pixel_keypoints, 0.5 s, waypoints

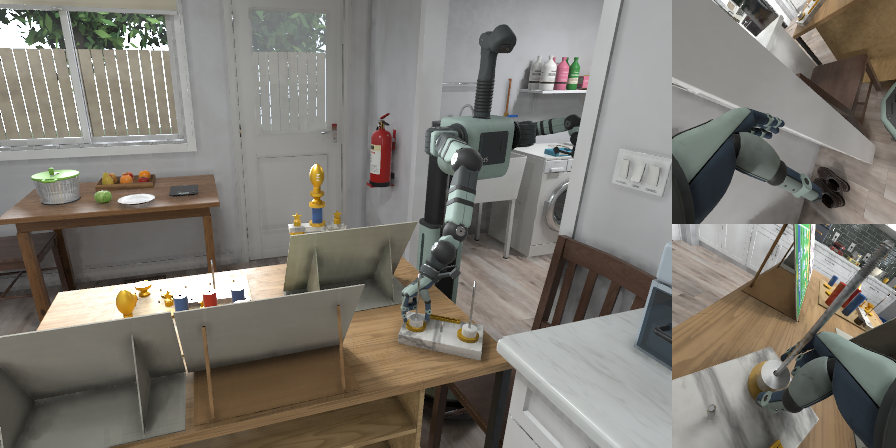R 225 263 1222, 6 100 -3, -99 5 -13, 33, tips 12 8 105, 12 71 105, 5 36 59, -8 35 52. L 993 -164 1802, 0 94 34, 22 -34 92, 81, tips 13 10 103, 18 -89 104, 3 -90 105, -11 -90 102. Base. Camera 1507, 1 -94 -34

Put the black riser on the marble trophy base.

R576566501588628502567630501t500500500i500500500m500501503r500499504 L742397500 B500500500
